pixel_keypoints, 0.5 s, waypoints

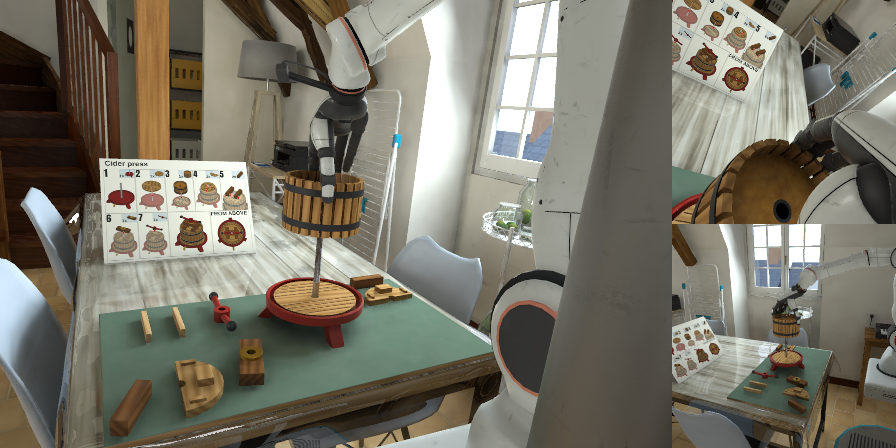R -27 -77 893, -7 96 27, -14 -28 95, 136, tips 21 -16 173, 30 159 170, 6 158 173, -18 153 171, -39 148 145. Base. Camera 463, 9 -96 -25

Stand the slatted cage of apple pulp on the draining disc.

R488361503489466503481441503t498525504i497491503m502487502r502496501l499505497 B500500500
